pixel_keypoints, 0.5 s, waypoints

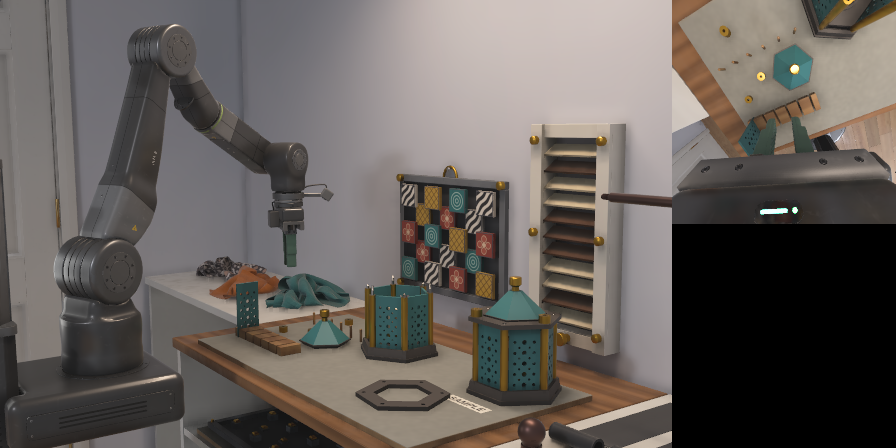R -102 81 1842, 2 99 12, 24 11 -96, 22. Base. Camera 1325, -1 -99 -12

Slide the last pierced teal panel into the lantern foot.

R409490540406565538414569541 B500500500
